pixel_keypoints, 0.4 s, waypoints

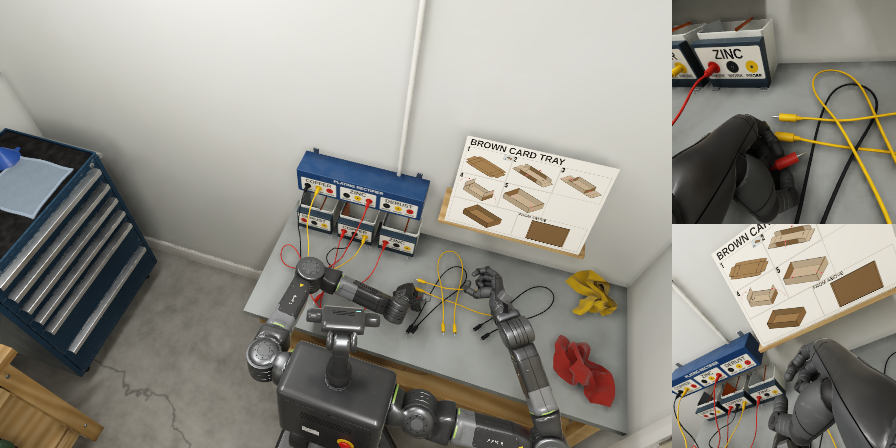R 377 154 1410, -70 -21 68, 64 -62 46, 9, tips 17 29 106, 18 64 108, 6 43 74, -10 40 66, -22 39 59. L 294 278 1784, 51 46 72, 11 80 -59, 9, tips 18 -30 106, 18 -64 107, 6 -44 74, -10 -40 66, -21 -39 60. Base. Camera 1602, -1 -59 -81

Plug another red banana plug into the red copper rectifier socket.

R669598500t500500500i500500500m500500500r500500500l500500500 L566596502581617503579611500t500495500i501506500m500500501r500501500l500500500 B500500500
